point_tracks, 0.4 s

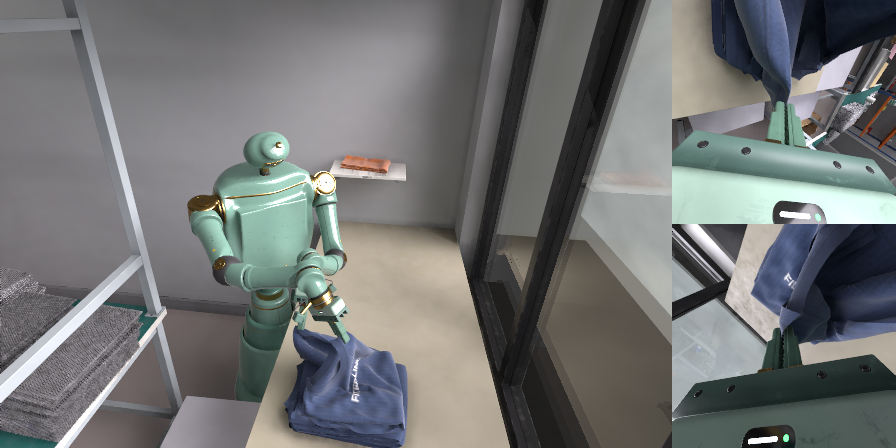R 22 323 1128, 46 87 20, -63 16 76, 3. L -112 329 1286, -13 97 -19, -14 -21 -97, 2. Base. Camera 1877, 1 -88 -47
0: (323.0, 301.9, 1.105)
1: (345.4, 337.2, 1.119)
2: (340.1, 336.8, 1.137)
10: (305.5, 287.7, 1.309)
11: (299.4, 325.1, 1.275)
12: (300.9, 324.9, 1.297)
base: (0.000, 0.000, 0.000)

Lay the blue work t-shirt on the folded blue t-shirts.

0: (323.0, 301.8, 1.105)
1: (345.1, 337.1, 1.120)
2: (340.5, 336.8, 1.136)
10: (302.3, 294.1, 1.284)
11: (296.0, 332.5, 1.251)
12: (297.5, 332.2, 1.270)
